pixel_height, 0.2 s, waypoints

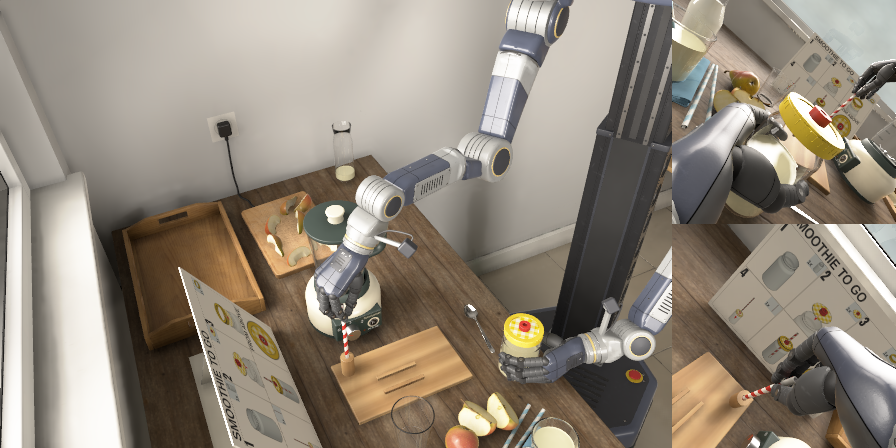R -49 870 780, 0 100 0, -78 0 -63, 0, tips 15 39 124, 21 53 125, 4 55 126, -12 48 121, -28 50 109. L 284 1004 789, -85 17 50, 51 7 86, 56, tips 19 -11 124, 20 -83 124, 4 -82 125, -13 -85 122, -28 -91 109. Base. Camera 1067, -5 64 77, 100 7 0

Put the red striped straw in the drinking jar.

R342301229t500502499i500500500m500498499r500500500l500500500 L510345063500500500485t500455488i500523497m501514497r501505499l501503501 B500500500
